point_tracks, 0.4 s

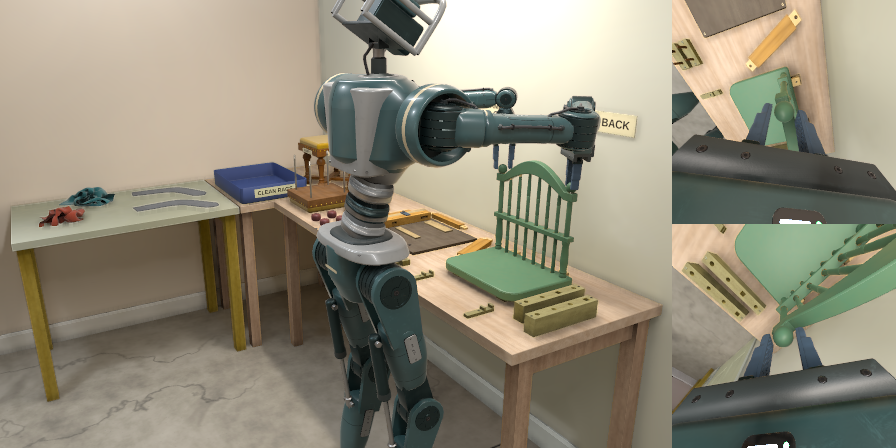R 656 -113 1698, 1 95 31, 4 -31 95, 33. L 528 -188 1932, 3 95 32, 100 -2 -5, 34. Base. Camera 765, -3 -95 -31
0: (576.0, 139.6, 1.661)
1: (574.3, 184.9, 1.673)
2: (568.0, 180.1, 1.724)
10: (504.1, 125.8, 1.894)
11: (510.6, 163.5, 1.931)
12: (493.5, 163.9, 1.934)
base: (0.000, 0.000, 0.000)

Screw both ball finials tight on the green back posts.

0: (576.2, 140.5, 1.662)
1: (580.6, 184.9, 1.683)
2: (561.8, 181.8, 1.716)
10: (503.9, 126.4, 1.895)
11: (505.9, 162.7, 1.952)
12: (498.0, 165.9, 1.915)
